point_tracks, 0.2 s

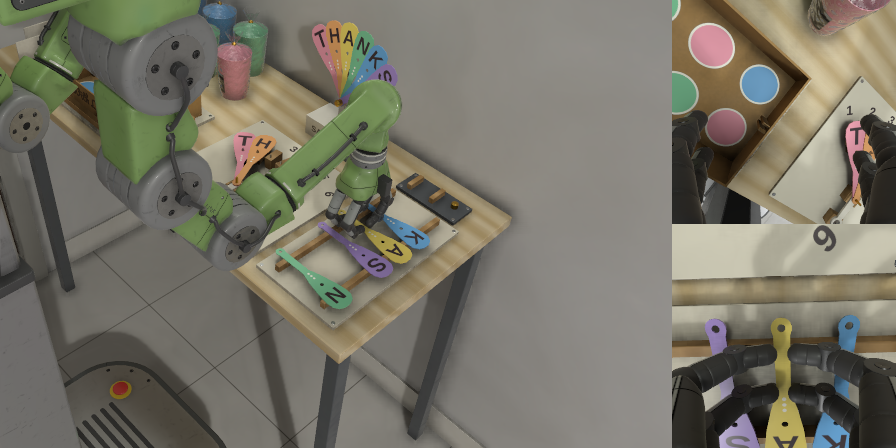R 37 2 1282, -9 73 68, 69 -44 57, 7, tips 18 -12 130, 18 11 130, -18 11 131, -18 -12 131. L -319 -280 1368, 12 59 80, 99 -1 -15, 126, tips 18 74 147, 18 -74 147, -18 -74 147, -18 74 147. Base. Camera 1671, 9 -73 -68
0: (364.1, 171.4, 1.200)
1: (350.8, 227.4, 1.274)
2: (361.1, 220.6, 1.289)
3: (0.018, -0.012, 0.130)
4: (0.018, 0.011, 0.130)
5: (-0.018, 0.011, 0.131)
6: (-0.018, -0.012, 0.131)
10: (145.0, 23.7, 1.272)
11: (203.4, 73.6, 1.357)
12: (129.7, 76.4, 1.379)
13: (0.018, 0.074, 0.147)
14: (0.018, -0.074, 0.147)
15: (-0.018, -0.074, 0.147)
16: (-0.018, 0.074, 0.147)
base: (0.000, 0.000, 0.000)

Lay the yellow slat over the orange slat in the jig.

0: (364.5, 166.5, 1.193)
1: (352.4, 222.2, 1.269)
2: (360.1, 217.2, 1.280)
3: (0.018, -0.008, 0.127)
4: (0.018, 0.003, 0.126)
5: (-0.018, 0.002, 0.126)
6: (-0.018, -0.003, 0.126)
10: (145.1, 23.7, 1.272)
11: (203.5, 73.6, 1.357)
12: (129.8, 76.4, 1.378)
